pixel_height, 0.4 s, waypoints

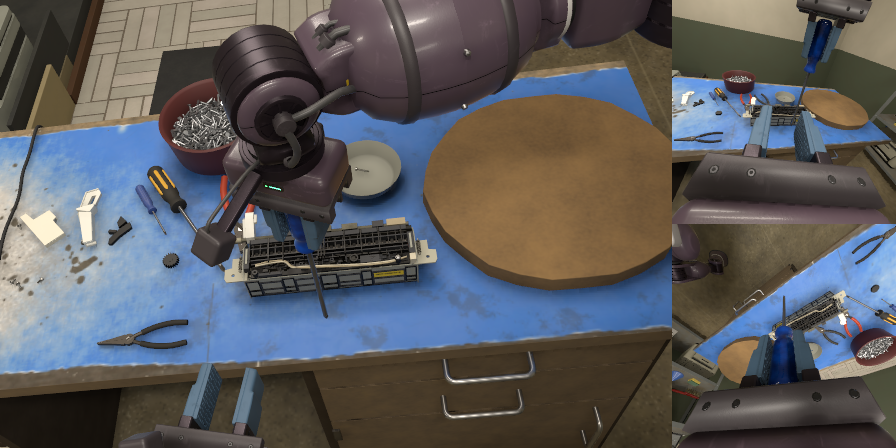R -91 506 374, -1 100 0, -93 -1 36, 24. L -162 565 239, 16 0 99, 99 0 -16, 30. Camera 801, -9 80 59, 99 11 0

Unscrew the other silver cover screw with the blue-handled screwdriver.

R242280299500590500476 L230385235
